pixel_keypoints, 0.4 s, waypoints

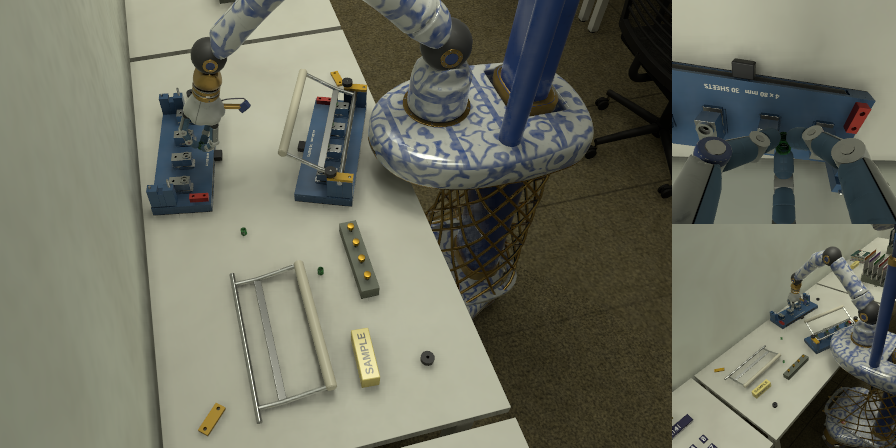R -317 -191 1484, -22 62 75, -27 70 -66, 9, tips 0 -12 146, 10 6 146, -12 6 146. Base. Camera 1158, 0 -62 -78

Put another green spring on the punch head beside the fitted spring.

R357290537354344532350351536t500508496i490495494m509493494 B500500500
